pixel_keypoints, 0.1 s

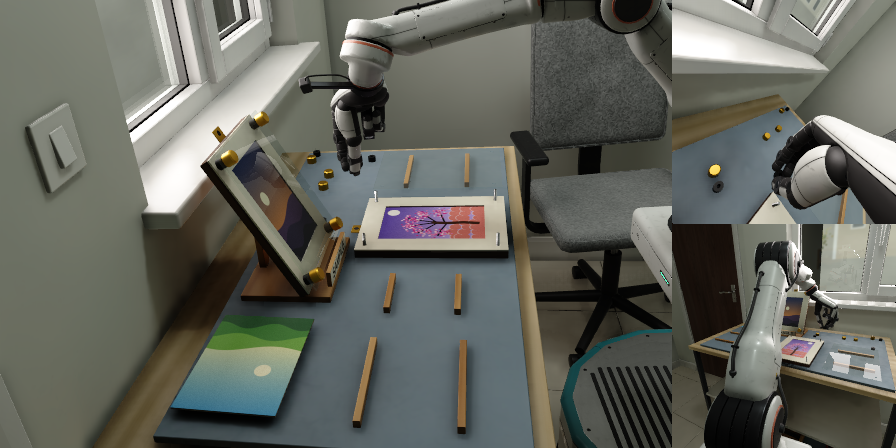R 35 -122 1335, 9 89 45, -18 -43 88, 6, tips 21 53 176, 34 80 178, 9 81 177, -14 60 79, -31 60 72. Base. Camera 632, -10 -88 -47

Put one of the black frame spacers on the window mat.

R512336464518428468518422464t501509498i498494498m500497498r500500500l501500500 B500500500
